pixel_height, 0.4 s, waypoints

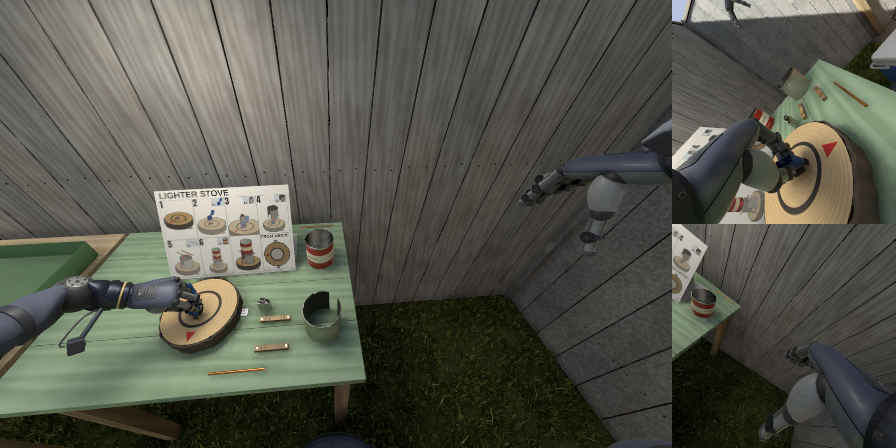R 347 230 273, 0 100 0, -9 0 100, 96, tips 15 -12 123, 21 106 124, 4 106 125, -13 107 122, -28 104 102. L -392 568 311, 26 92 29, -95 30 -12, 8, tips 15 -33 124, 23 -55 126, 7 -57 125, -10 -43 56, -22 -42 51. Base. Camera 651, 0 65 76, 100 0 0

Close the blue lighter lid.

R553220421 L192307076489501514492t504482494i498512495m499507497r500501500l500500500 B500500500
